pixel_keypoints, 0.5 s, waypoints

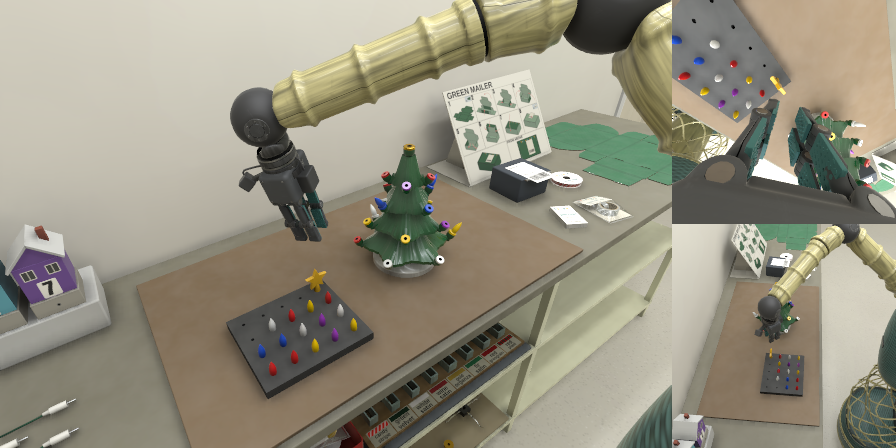R -49 4 752, 28 71 64, 32 -70 64, 25. Base. Camera 1466, -5 -84 -54

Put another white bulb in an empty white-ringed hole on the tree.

R413536497417626477431603484 B500500500
